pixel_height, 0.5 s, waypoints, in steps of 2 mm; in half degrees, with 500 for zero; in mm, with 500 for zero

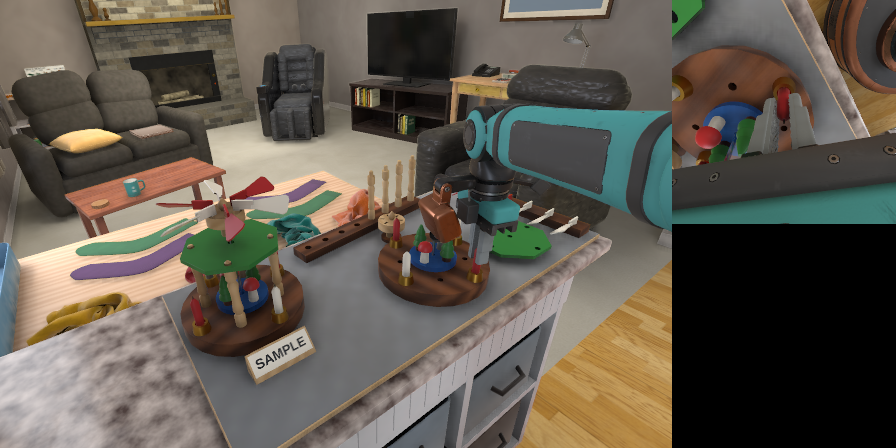R 240 395 582, 0 100 0, 25 0 -97, 13. Camera 1350, -3 48 88, 100 5 0

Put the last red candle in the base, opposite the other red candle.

R477255475499500500512
